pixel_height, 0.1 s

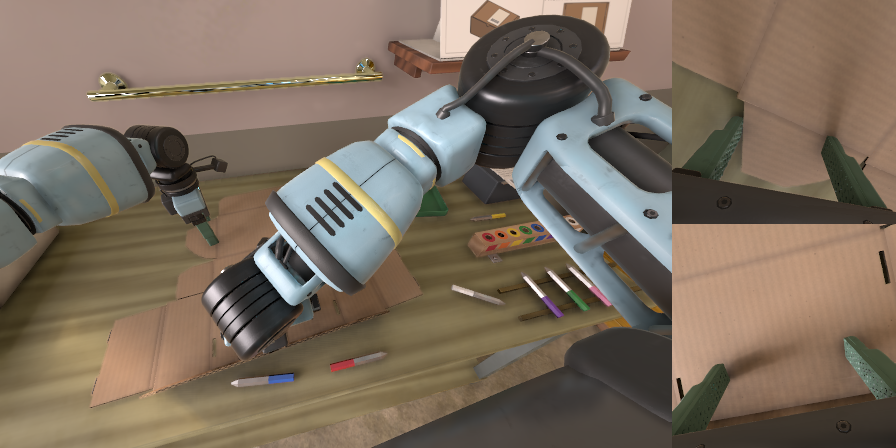R -102 414 175, -12 94 33, 95 0 33, 110. L -301 417 390, 5 100 -1, 53 -3 -85, 76. Base. Head -17 46. Camera 432, 0 72 70, 100 0 0

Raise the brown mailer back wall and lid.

R278317002501501500501 L208228018505494479498 B500500500
